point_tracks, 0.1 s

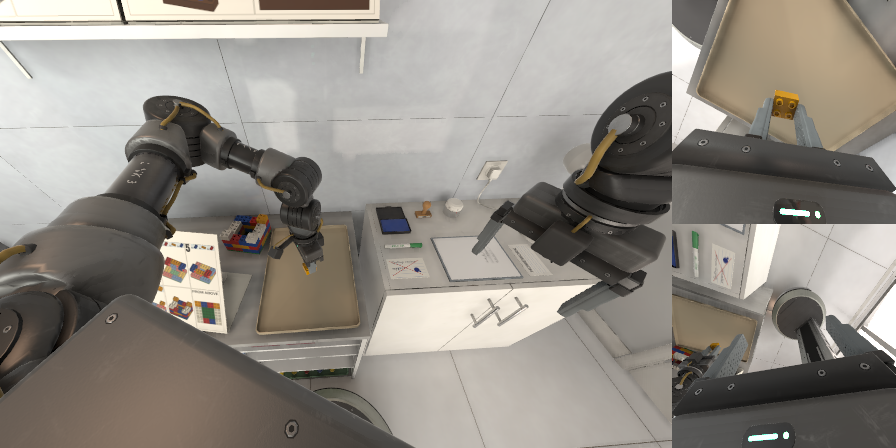R 263 71 320, 0 69 73, 60 59 -55, 110. L -77 116 652, 0 68 73, -48 -64 60, 30. Base. Camera 685, 0 -68 -73
0: (589.3, 211.7, 0.232)
1: (476.7, 243.5, 0.355)
2: (573.5, 308.7, 0.284)
10: (304.2, 236.5, 0.565)
11: (305.0, 256.6, 0.667)
12: (312.0, 269.6, 0.637)
base: (0.000, 0.000, 0.000)

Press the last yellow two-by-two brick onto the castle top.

0: (589.7, 212.0, 0.232)
1: (476.9, 243.7, 0.355)
2: (573.8, 309.0, 0.284)
10: (287.1, 224.6, 0.593)
11: (290.2, 247.3, 0.691)
12: (296.7, 255.7, 0.670)
